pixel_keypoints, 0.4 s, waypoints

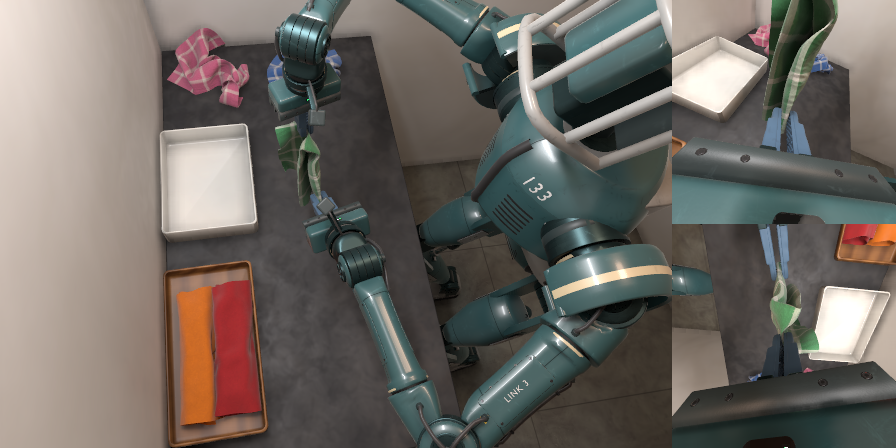R -55 -174 938, -5 45 89, -89 39 -24, 3. L -32 -47 1010, -34 -56 76, 93 -34 17, 9. Camera 1063, 6 -42 -91

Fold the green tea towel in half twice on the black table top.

R468287503473355501465359502 L495514463485472480474477482
